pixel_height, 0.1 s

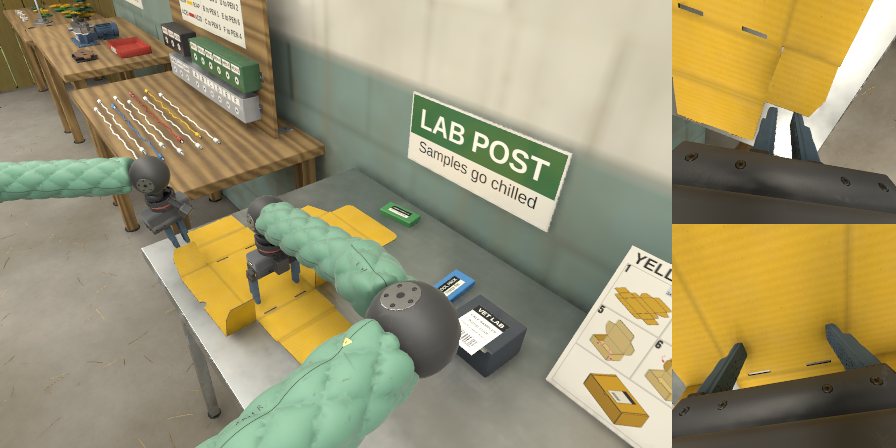R -151 772 811, 0 100 0, 77 0 64, 99. L -407 731 945, 10 99 11, -72 15 -68, 18. Base. Camera 787, -1 59 81, 100 1 0

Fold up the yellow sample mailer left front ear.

R275291002500501501501 L185240074495502503499 B500500499
